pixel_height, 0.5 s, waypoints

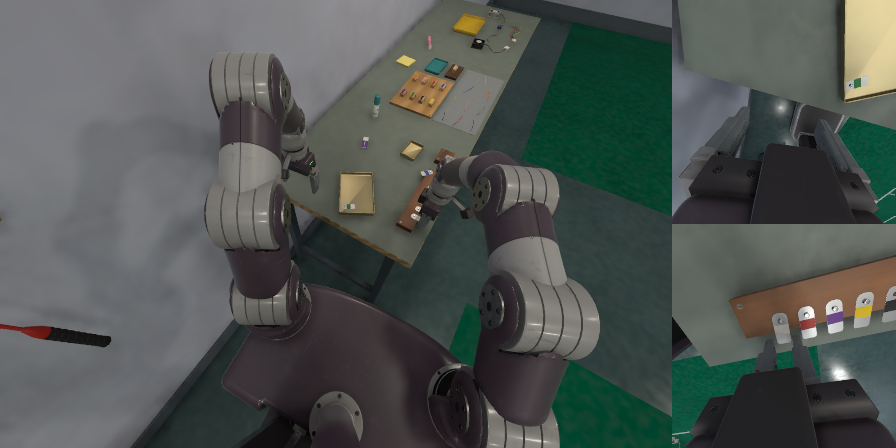R 288 708 433, 0 100 0, 58 0 81, 25. L -110 627 519, 0 100 0, 89 0 -45, 94. Camera 745, 0 86 51, 100 0 0

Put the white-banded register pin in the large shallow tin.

R424219029500500500500 L300181118500500500500
